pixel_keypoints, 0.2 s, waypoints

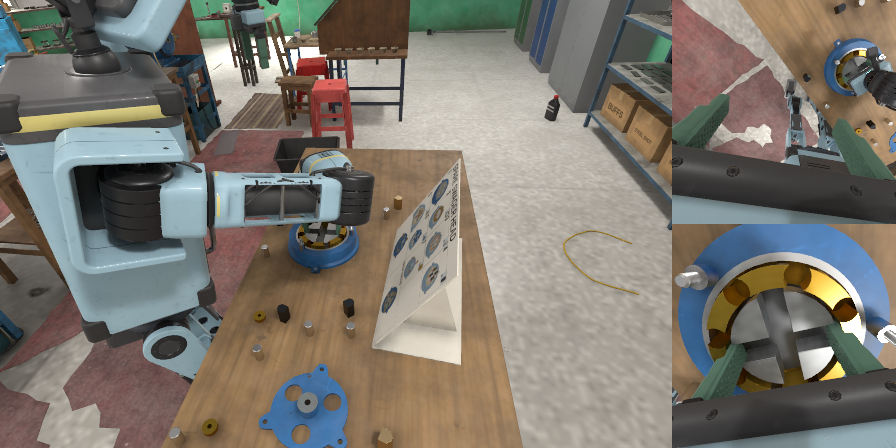R -40 21 1105, 6 78 62, 98 5 -17, 85. L -217 -450 1023, 7 79 62, 50 51 -70, 110. Base. Camera 745, -6 -78 -62

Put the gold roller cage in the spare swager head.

R482458498464506500507510496 L411179500 B500500500
